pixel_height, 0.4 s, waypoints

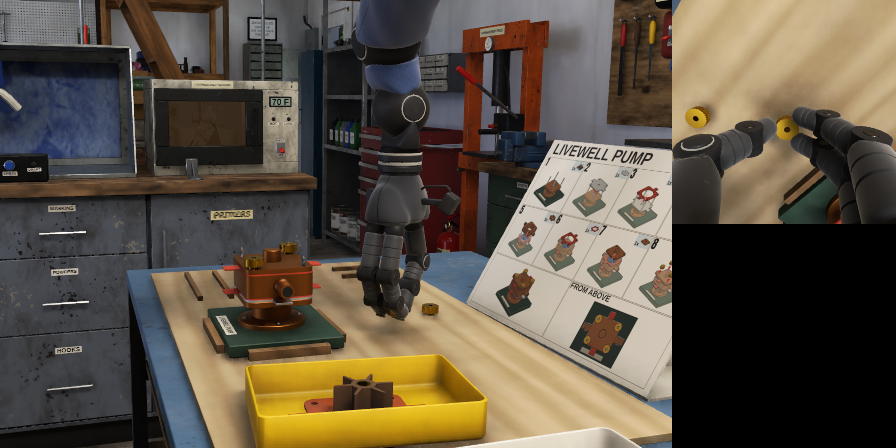R 88 278 1051, 1 100 0, -57 0 -82, 14, tips 0 -19 176, 15 18 178, -15 18 178. Base. Camera 331, 0 16 99, 100 -1 0

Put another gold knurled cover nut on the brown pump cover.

R397298055500500500497t500502499i500499499m500500500 B500500500
